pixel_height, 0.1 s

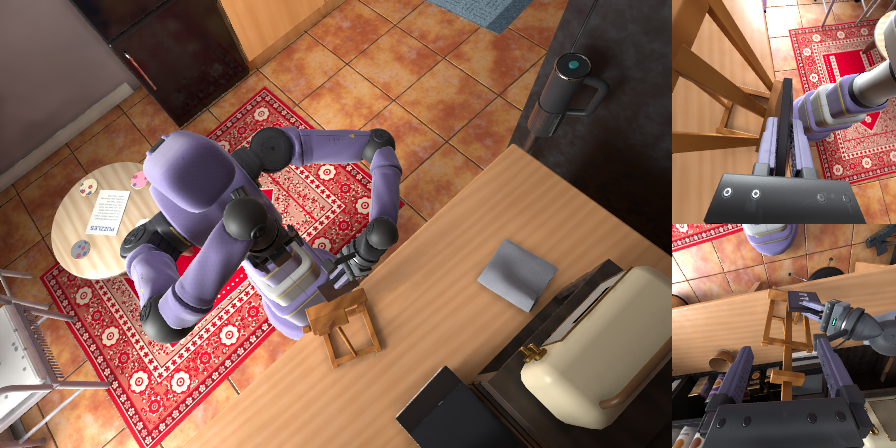R -211 701 230, 1 100 1, 79 -1 62, 68. L -139 911 233, -62 71 -34, -45 3 89, 14. Camera 1122, -14 92 37, 99 15 0

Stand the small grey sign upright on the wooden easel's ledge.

R281253421500500500500 L328287202500513501486
